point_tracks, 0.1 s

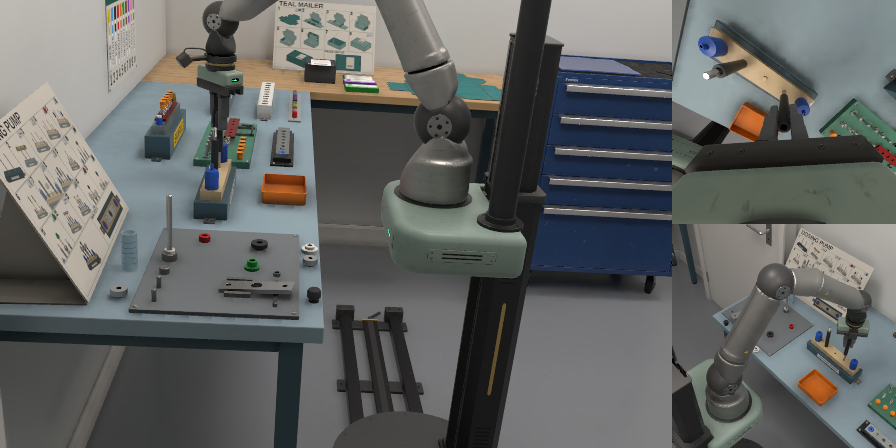R -258 -223 1704, -7 93 37, -67 -32 67, 15. Base. Camera 598, 7 -93 -37
0: (219.1, 67.9, 1.660)
1: (222.8, 124.1, 1.692)
2: (213.7, 120.4, 1.716)
base: (0.000, 0.000, 0.000)

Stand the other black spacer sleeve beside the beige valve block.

0: (219.0, 79.0, 1.669)
1: (220.7, 133.8, 1.706)
2: (215.5, 131.7, 1.720)
